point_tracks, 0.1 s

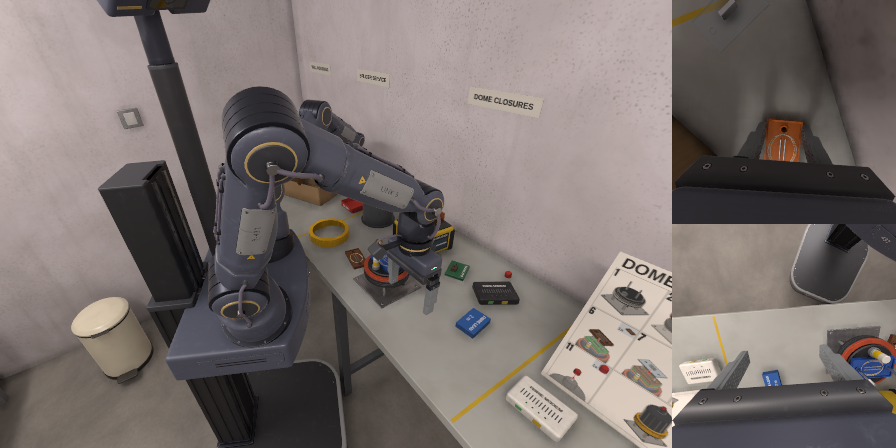R 160 147 709, 5 85 53, -51 -44 74, 100. L 87 -198 1541, 4 71 70, 99 -10 5, 50. Base. Camera 1548, -7 -84 -54
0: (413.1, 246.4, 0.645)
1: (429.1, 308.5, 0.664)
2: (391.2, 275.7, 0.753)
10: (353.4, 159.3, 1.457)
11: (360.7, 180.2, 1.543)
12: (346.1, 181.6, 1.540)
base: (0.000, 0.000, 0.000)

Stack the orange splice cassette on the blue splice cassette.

0: (413.1, 246.3, 0.645)
1: (429.1, 308.5, 0.664)
2: (391.2, 275.6, 0.753)
10: (353.4, 157.5, 1.453)
11: (359.6, 178.6, 1.539)
12: (347.0, 179.9, 1.535)
